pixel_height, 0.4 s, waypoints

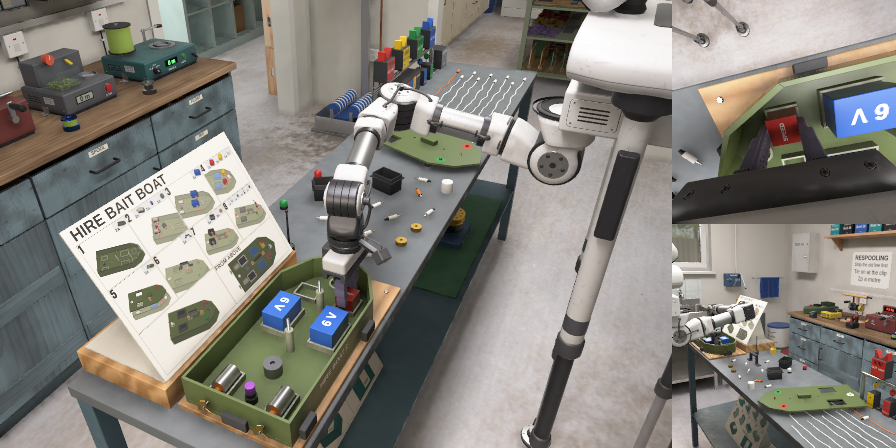R 9 736 868, 1 100 0, -45 0 -89, 37. Base. Camera 790, -1 55 84, 100 2 0

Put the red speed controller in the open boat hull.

R346296047500500501510 B500500500
